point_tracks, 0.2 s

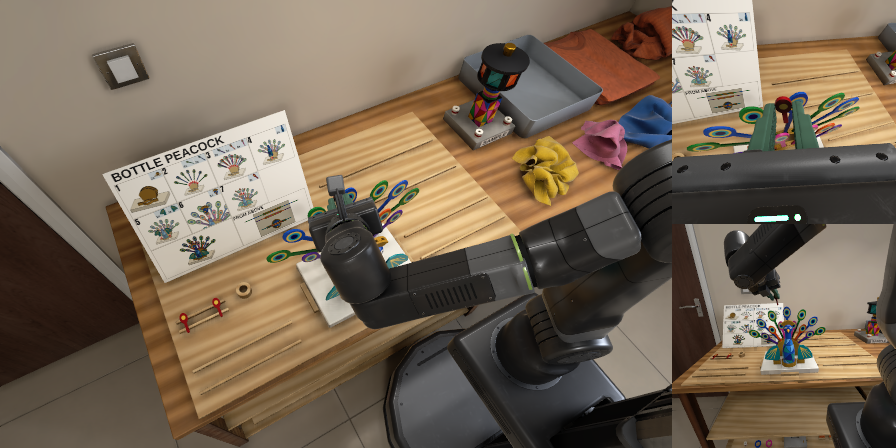R 7 -39 741, -8 -41 91, 95 -31 -6, 17. Base. Camera 944, 2 -53 -85
0: (345.7, 229.9, 0.632)
1: (329.3, 205.1, 0.742)
2: (348.3, 198.8, 0.740)
base: (0.000, 0.000, 0.000)

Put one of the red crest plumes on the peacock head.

0: (364.8, 267.7, 0.633)
1: (341.7, 234.0, 0.738)
2: (357.1, 225.0, 0.734)
